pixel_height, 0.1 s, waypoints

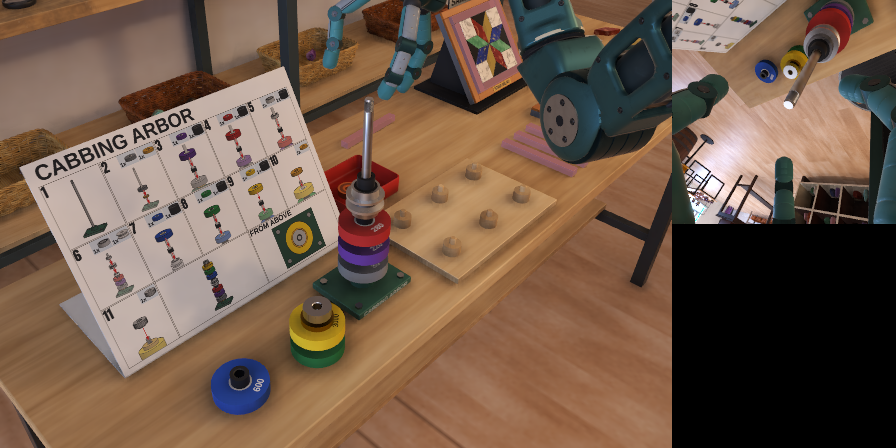R 49 346 746, -33 91 -26, 90 22 -38, 99, tips 0 -58 153, 50 29 152, -50 29 153. Base. Camera 694, 0 61 79, 100 0 0

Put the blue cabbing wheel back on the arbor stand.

R360071355499496501501t500500500i501500500m499501500 B500500499
